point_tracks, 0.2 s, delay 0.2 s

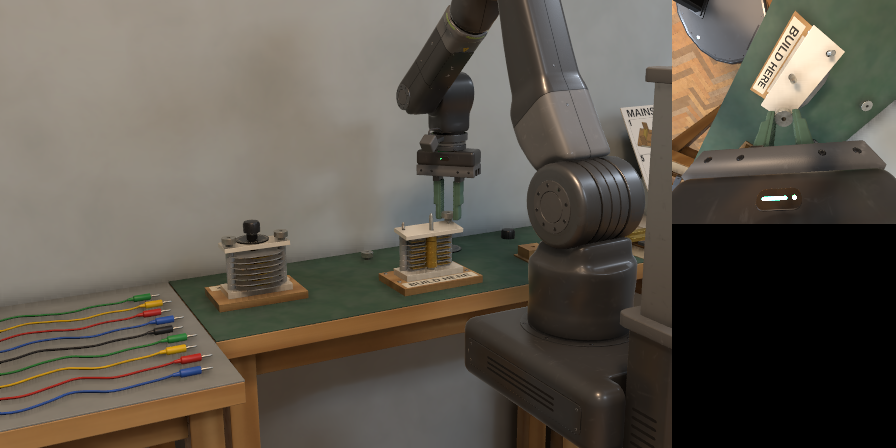R 213 -21 1561, 3 97 24, -90 -8 44, 23. Base. Camera 494, -3 -97 -25
0: (447.7, 148.6, 1.532)
1: (458.5, 212.5, 1.552)
2: (436.7, 210.8, 1.570)
base: (0.000, 0.000, 0.000)

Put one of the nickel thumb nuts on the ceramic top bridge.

0: (446.4, 149.4, 1.533)
1: (451.4, 211.8, 1.565)
2: (441.3, 212.8, 1.560)
